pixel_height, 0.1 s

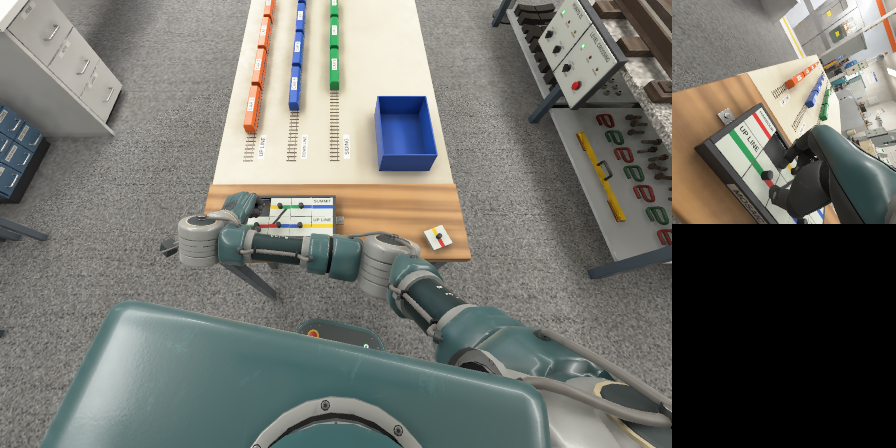R -200 613 283, 30 95 11, -18 -6 98, 14, tips 15 25 124, 16 64 125, 6 44 72, -10 40 64, -21 39 58. Base. Head 11 66. Camera 676, 0 91 41, 100 0 0

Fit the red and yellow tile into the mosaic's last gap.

R264216085499494503502t501499500i499504500m500500502r500500502l500500501 B500500500
